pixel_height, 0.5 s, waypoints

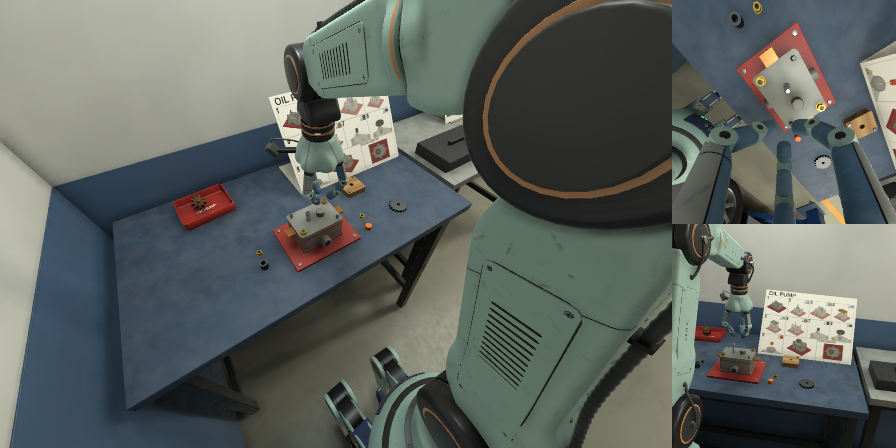R -33 378 417, -1 100 2, 50 -2 87, 22, tips 0 -19 147, 16 9 146, -16 10 147. Camera 554, 0 76 65, 100 0 0

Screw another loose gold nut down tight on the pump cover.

R355189127500373498499i500500500m500500500
